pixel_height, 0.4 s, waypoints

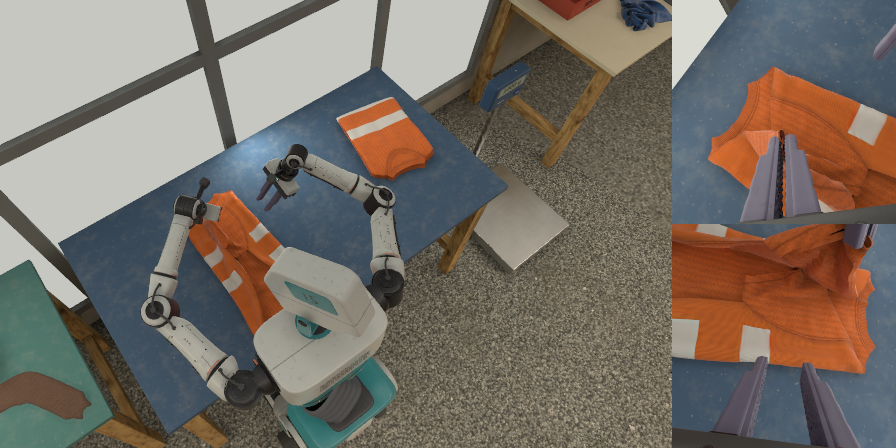R -207 1539 949, -46 88 -12, -60 -21 78, 36. L -378 1508 892, 5 88 47, 97 7 -23, 4. Base. Camera 1684, 2 87 49, 100 -3 0

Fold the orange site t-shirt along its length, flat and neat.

R263202146 L198215193498488500502
